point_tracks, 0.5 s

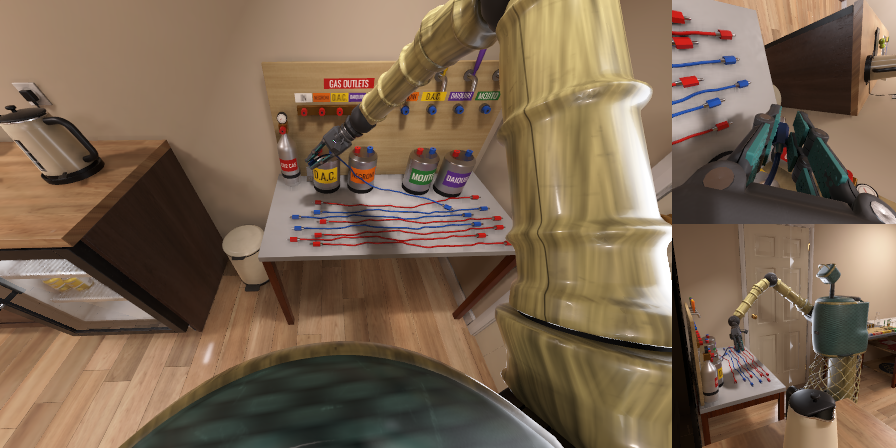R -81 -232 826, -74 44 51, -59 -78 -18, 19. Base. Camera 686, 0 -69 -72
0: (337.2, 139.5, 0.765)
1: (316.3, 164.5, 0.830)
2: (309.7, 155.6, 0.823)
base: (0.000, 0.000, 0.000)

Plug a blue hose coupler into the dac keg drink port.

0: (342.1, 125.9, 0.751)
1: (321.9, 150.6, 0.828)
2: (317.7, 146.8, 0.820)
